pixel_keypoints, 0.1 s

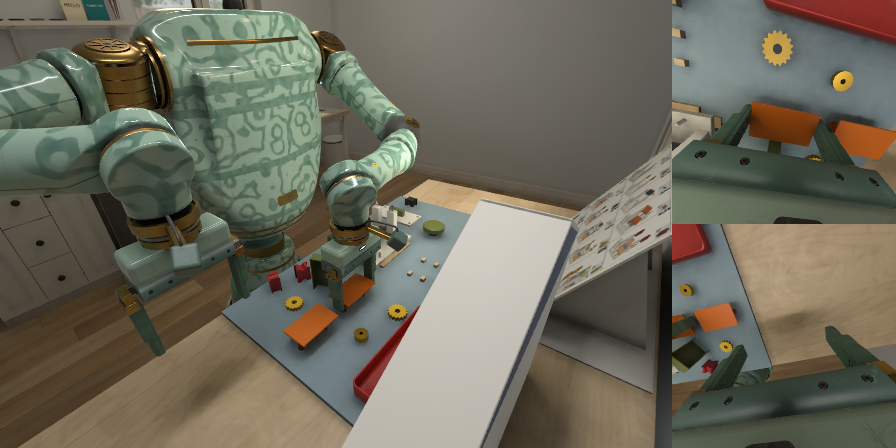R -173 116 412, 7 87 49, -66 41 -62, 110. L 36 126 605, 8 87 49, -67 41 -62, 83. Base. Camera 450, -7 -87 -49

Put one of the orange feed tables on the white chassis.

L514504484501607490533568481 B500500500
